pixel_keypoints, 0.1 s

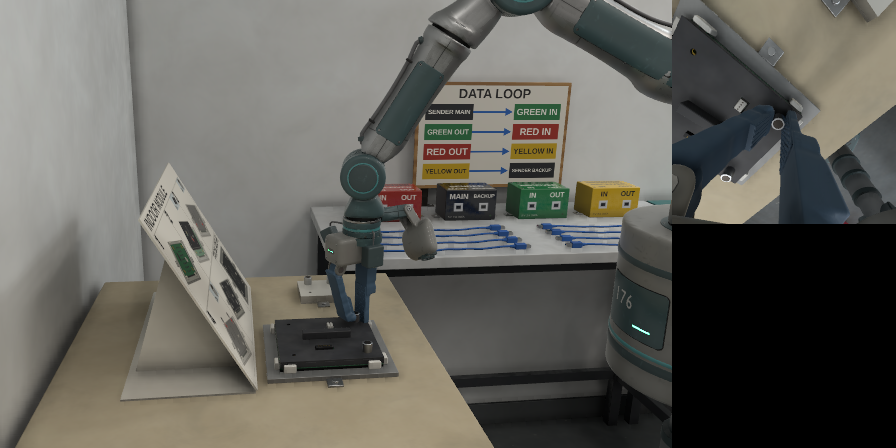R 40 156 1168, -2 96 27, 84 -13 52, 14. Base. Camera 498, 2 -96 -27

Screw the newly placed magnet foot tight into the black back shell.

R525536498515635504531634490 B500500500
